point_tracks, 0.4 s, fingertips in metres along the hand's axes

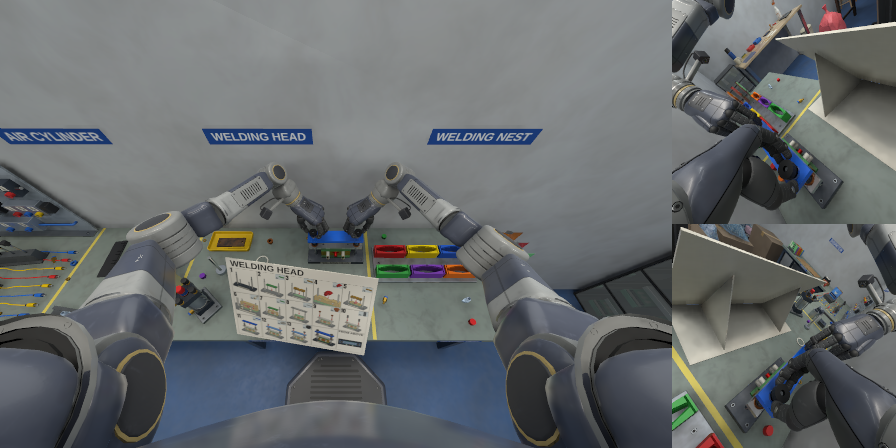R 78 28 773, 0 58 81, -94 27 -19, 20, tips 15 29 124, 24 64 125, 6 64 125, -10 43 55, -22 42 50. L -80 27 773, 0 58 82, -94 -27 19, 30, tips 15 -24 124, 24 -69 125, 6 -69 125, -10 -42 57, -22 -41 51. Base. Head 0 54. Camera 821, 0 -58 -81
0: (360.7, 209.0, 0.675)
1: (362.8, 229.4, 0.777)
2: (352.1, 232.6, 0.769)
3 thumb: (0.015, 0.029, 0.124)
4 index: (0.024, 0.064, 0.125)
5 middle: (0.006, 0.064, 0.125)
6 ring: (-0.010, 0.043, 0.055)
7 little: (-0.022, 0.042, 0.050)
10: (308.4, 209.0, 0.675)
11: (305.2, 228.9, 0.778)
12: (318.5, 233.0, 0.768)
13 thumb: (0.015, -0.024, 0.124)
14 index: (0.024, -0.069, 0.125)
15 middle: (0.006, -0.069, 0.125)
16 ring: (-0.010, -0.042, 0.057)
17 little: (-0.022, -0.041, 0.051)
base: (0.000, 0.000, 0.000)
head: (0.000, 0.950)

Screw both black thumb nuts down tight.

0: (360.5, 209.2, 0.676)
1: (360.7, 230.1, 0.776)
2: (354.0, 232.1, 0.771)
3 thumb: (0.017, 0.046, 0.120)
4 index: (0.023, 0.056, 0.123)
5 middle: (0.006, 0.056, 0.122)
6 ring: (-0.011, 0.042, 0.056)
10: (308.6, 209.2, 0.676)
11: (304.5, 232.6, 0.770)
12: (318.8, 229.4, 0.778)
16 ring: (-0.010, -0.040, 0.065)
17 little: (-0.021, -0.039, 0.059)
